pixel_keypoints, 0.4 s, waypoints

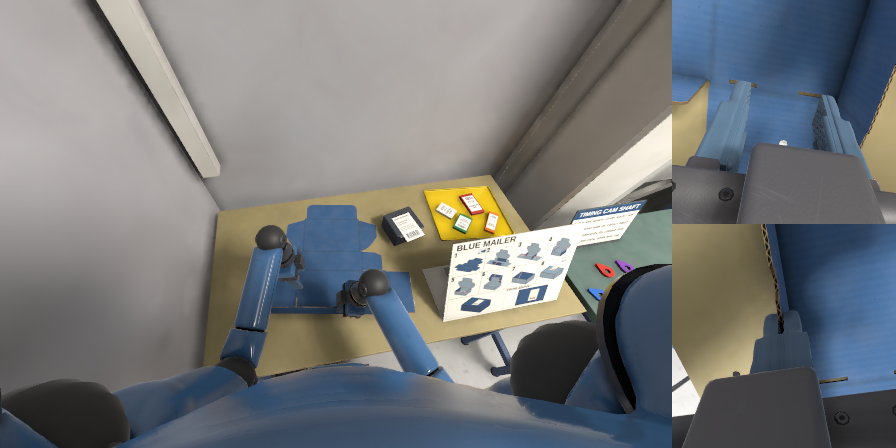R 16 264 813, -34 52 78, 1 -83 55, 2. L -122 173 837, 20 60 77, 1 79 -61, 50. Base. Head -6 56. Camera 1759, 0 -56 -83

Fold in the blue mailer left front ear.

R519607504504627506504621500 L426598418442637429445603430 B500500500 E501500
